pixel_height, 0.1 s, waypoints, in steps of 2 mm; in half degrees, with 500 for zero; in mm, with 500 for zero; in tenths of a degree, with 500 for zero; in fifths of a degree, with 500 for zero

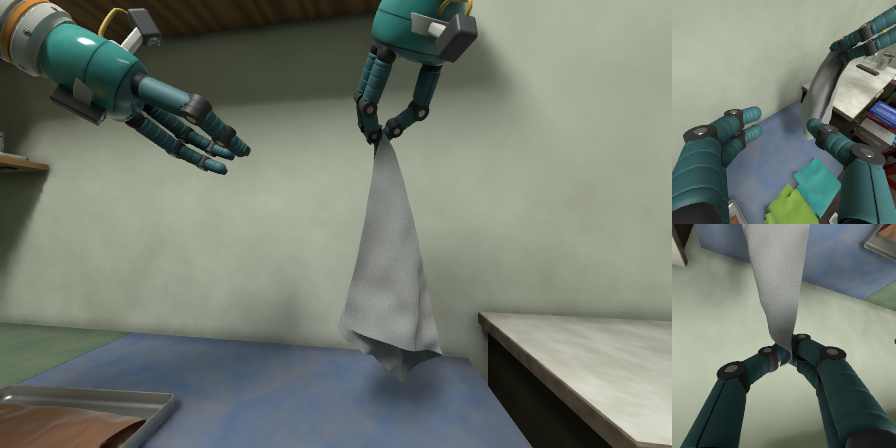R 58 -116 312, -20 67 71, -96 0 -28, 0, tips 0 -3 145, 12 1 146, -12 5 149. L -134 -87 289, 69 42 59, 64 1 -77, 50, tips 0 34 146, 12 -33 147, -12 -33 147. Base. Head 9 0. Camera 1117, 0 0 100, 100 0 0

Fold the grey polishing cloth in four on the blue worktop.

R380134617500500501501t500520489i500486492m500479488 L225152602499500501501t500500500i500499500m500499500 B500500500 E500505
